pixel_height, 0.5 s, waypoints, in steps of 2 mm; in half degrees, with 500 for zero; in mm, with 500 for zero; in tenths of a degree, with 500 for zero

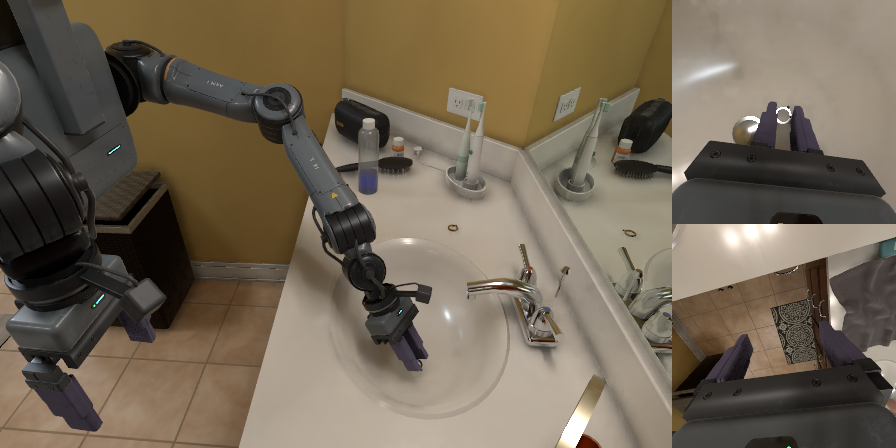R -244 374 270, 1 100 0, -15 0 -99, 94. L 131 683 509, 47 82 -33, -58 0 -81, 22. Base. Camera 1515, -2 58 81, 100 3 0

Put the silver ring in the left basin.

R113370571 L414368403500500500511 B500500500
